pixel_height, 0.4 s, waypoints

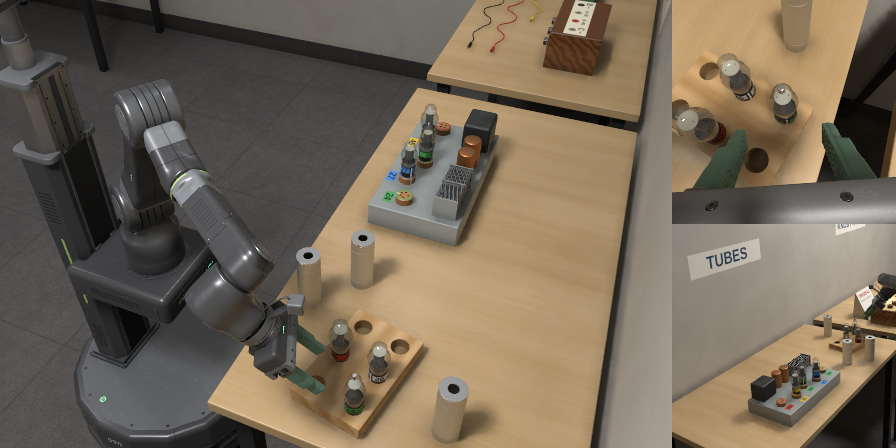R -38 880 639, 63 78 1, 1 1 -100, 68. Base. Camera 1029, 0 66 75, 100 1 0

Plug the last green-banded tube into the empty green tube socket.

R353389082500501500500 B500500500
